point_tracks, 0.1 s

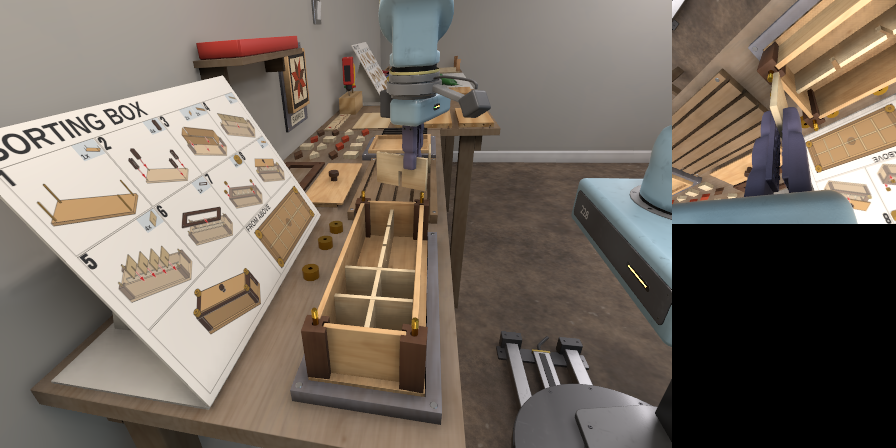R 108 -92 527, 7 88 46, -61 40 -68, 4. Base. Camera 297, -7 -89 -46
0: (413.1, 67.8, 0.472)
1: (414.7, 156.2, 0.535)
2: (406.8, 160.8, 0.519)
base: (0.000, 0.000, 0.000)

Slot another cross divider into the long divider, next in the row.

0: (407.1, 72.4, 0.429)
1: (407.3, 168.4, 0.491)
2: (403.0, 173.4, 0.475)
